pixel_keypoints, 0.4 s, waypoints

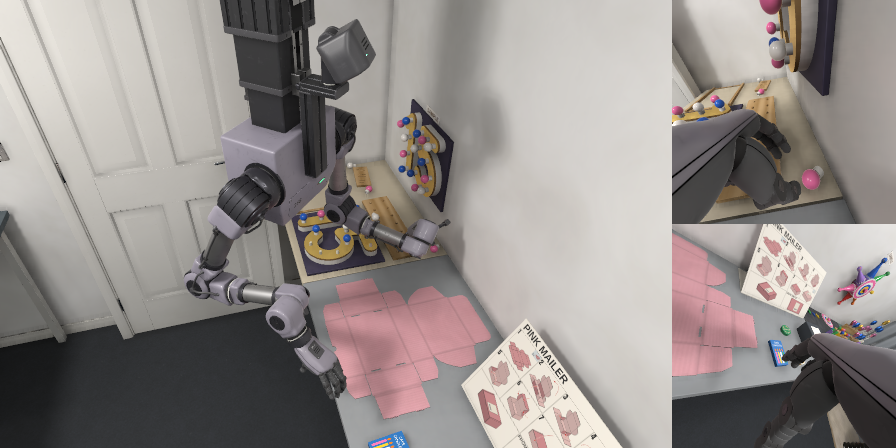R -36 411 1268, -3 84 55, 90 27 -35, 96, tips 15 -12 123, 26 105 124, 5 106 125, -16 106 122, -40 102 103. L 353 57 1818, 41 54 74, 43 60 -68, 40, tips 15 -20 124, 23 -74 126, 5 -75 125, -11 -40 66, -27 -38 60. Base. Camera 2082, -2 -78 -63

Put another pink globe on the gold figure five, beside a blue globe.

R486680499t500500500 L585510525600538526591528521t500500500i500501500m500501500r500500500l500500500 B500500500
